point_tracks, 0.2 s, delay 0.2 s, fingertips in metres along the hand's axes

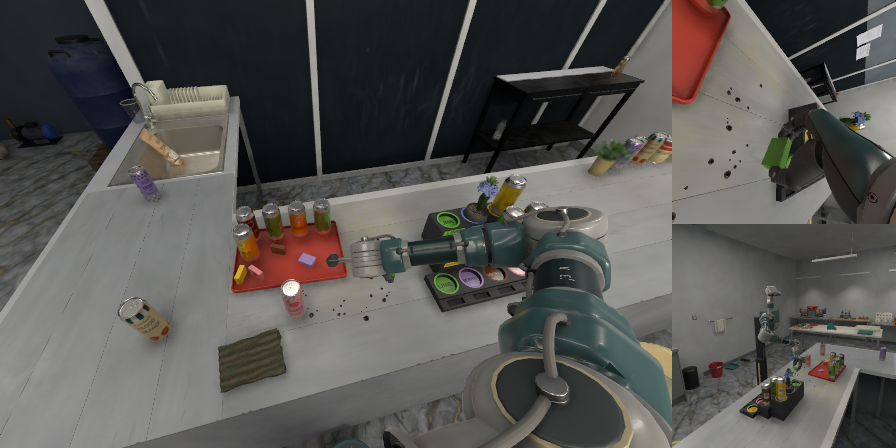R 158 127 729, 41 67 62, 25 -74 63, 45, tips 15 16 124, 24 76 125, 6 76 125, -10 42 56, -22 42 51. Base. Head -28 46. Camera 719, 0 -69 -72
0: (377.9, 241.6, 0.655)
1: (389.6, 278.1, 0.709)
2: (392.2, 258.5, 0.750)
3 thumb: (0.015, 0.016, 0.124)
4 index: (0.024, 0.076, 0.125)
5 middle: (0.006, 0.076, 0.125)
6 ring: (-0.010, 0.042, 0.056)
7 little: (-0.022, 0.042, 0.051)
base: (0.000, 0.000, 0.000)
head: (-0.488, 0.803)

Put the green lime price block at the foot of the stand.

0: (399.6, 246.0, 0.651)
1: (405.2, 281.5, 0.711)
2: (412.3, 267.3, 0.736)
3 thumb: (0.016, 0.030, 0.122)
4 index: (0.023, 0.068, 0.124)
5 middle: (0.006, 0.068, 0.124)
6 ring: (-0.011, 0.042, 0.056)
head: (-0.491, 0.803)
